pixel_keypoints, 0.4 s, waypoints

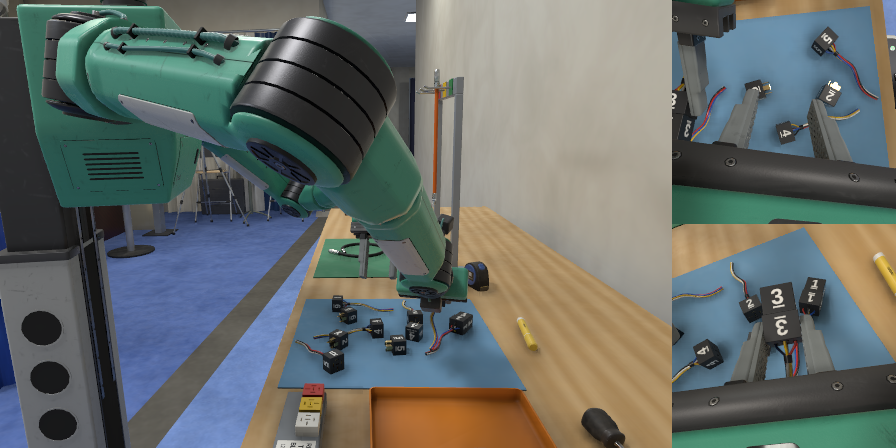R 185 133 835, 27 37 89, 95 4 -31, 29. L 79 91 858, -10 94 -32, -94 1 34, 46. Base. Camera 415, -2 -98 -21

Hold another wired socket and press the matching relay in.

R648581500626626482637625501 L510511475502603442538597475 B500500500
